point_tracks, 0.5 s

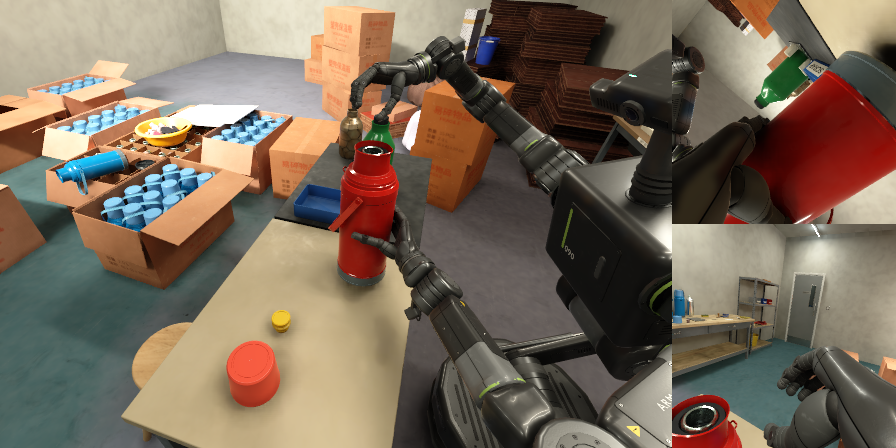R 75 -252 705, -44 90 -1, -87 -43 -25, 40, tips 14 19 125, 21 74 125, 4 74 126, -12 75 121, -27 77 109. L 68 13 743, -86 -38 35, -51 49 -71, 96, tips 1 1 123, 22 -128 110, 5 -127 114, -12 -126 110, -28 -118 91. Camera 634, 4 -79 -62
0: (393.3, 58.4, 0.706)
1: (380.6, 114.6, 0.713)
2: (357.4, 100.3, 0.698)
3: (0.014, 0.019, 0.125)
4: (0.021, 0.074, 0.125)
5: (0.004, 0.074, 0.126)
6: (-0.012, 0.075, 0.121)
7: (-0.027, 0.077, 0.109)
10: (413.8, 250.1, 0.702)
11: (352.9, 242.2, 0.702)
12: (375.3, 216.6, 0.784)
13: (0.001, 0.001, 0.123)
14: (0.022, -0.128, 0.110)
15: (0.005, -0.127, 0.114)
16: (-0.012, -0.126, 0.110)
17: (-0.028, -0.118, 0.091)

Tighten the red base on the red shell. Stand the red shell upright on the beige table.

0: (393.5, 58.3, 0.707)
1: (380.4, 114.3, 0.714)
2: (357.7, 99.9, 0.698)
3: (0.015, 0.019, 0.124)
5: (0.005, 0.074, 0.126)
6: (-0.013, 0.074, 0.122)
7: (-0.027, 0.076, 0.109)
10: (412.2, 257.8, 0.717)
11: (352.6, 250.1, 0.718)
12: (374.6, 224.0, 0.800)
13: (-0.002, -0.031, 0.125)
14: (0.021, -0.118, 0.116)
15: (0.004, -0.120, 0.116)
16: (-0.013, -0.120, 0.113)
17: (-0.028, -0.117, 0.092)
